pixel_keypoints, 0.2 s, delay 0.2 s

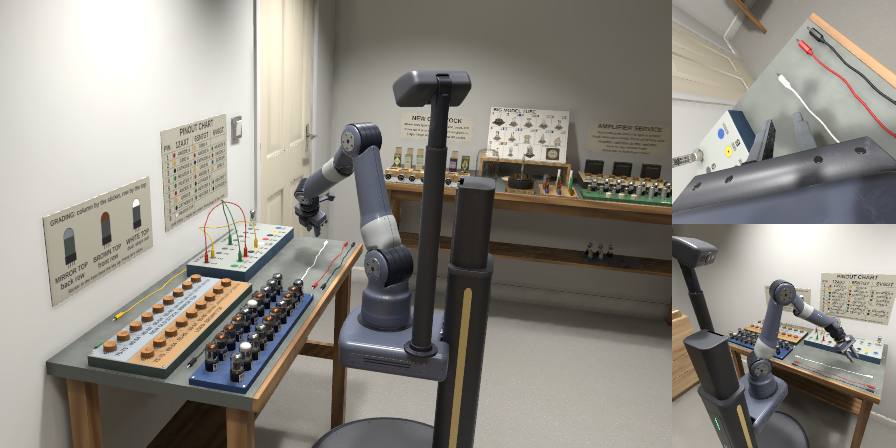R -80 23 2247, 7 58 81, 75 51 -43, 29. Base. Camera 767, 3 -96 -29

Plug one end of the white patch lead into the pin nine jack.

R481484521480506521492512524
